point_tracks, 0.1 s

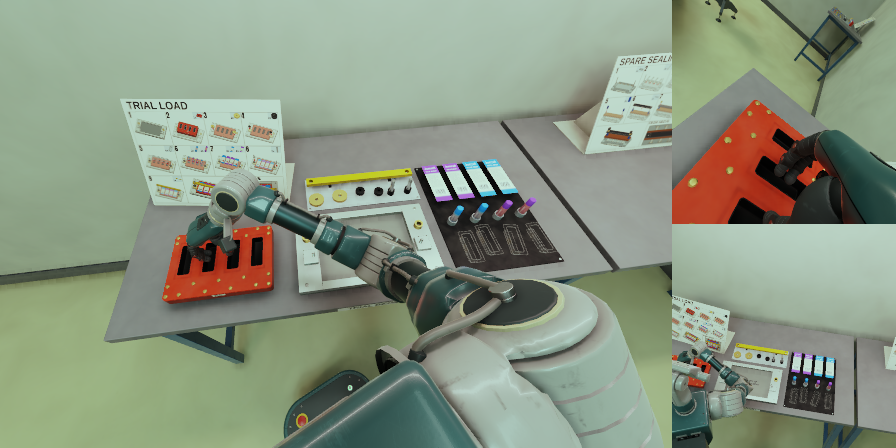R -292 73 654, 0 56 83, -99 13 -8, 36, tips 15 22 124, 24 73 125, 7 72 125, -10 40 66, -22 39 60. Base. Head -30 56. Camera 1540, 0 -56 -83
0: (195.5, 225.6, 0.555)
1: (228.3, 251.0, 0.656)
2: (205.1, 254.0, 0.652)
3: (0.015, 0.022, 0.124)
4: (0.024, 0.073, 0.125)
5: (0.007, 0.072, 0.125)
6: (-0.010, 0.040, 0.066)
7: (-0.022, 0.039, 0.060)
base: (0.000, 0.000, 0.000)
head: (-0.521, 0.979)

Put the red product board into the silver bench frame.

0: (198.6, 230.1, 0.569)
1: (230.2, 254.2, 0.670)
2: (207.5, 257.2, 0.666)
3: (0.015, 0.021, 0.124)
4: (0.024, 0.072, 0.125)
7: (-0.021, 0.039, 0.059)
head: (-0.518, 0.977)
